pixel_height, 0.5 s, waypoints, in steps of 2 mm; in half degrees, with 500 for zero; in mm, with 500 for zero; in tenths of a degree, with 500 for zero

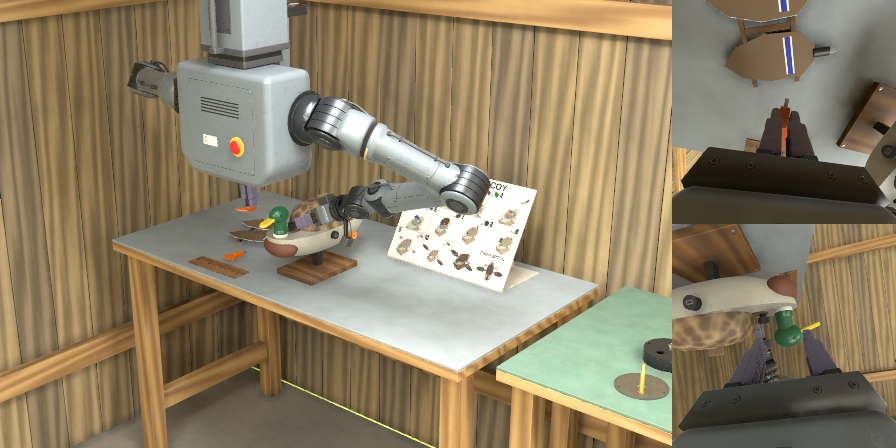R -87 919 2616, -66 43 61, -68 0 -74, 53. L -275 991 2990, 7 100 3, 82 -4 -57, 13. Base. Camera 1941, 0 34 94, 100 1 0

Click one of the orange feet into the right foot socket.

R307219511 L295176521478441528488 B500500500
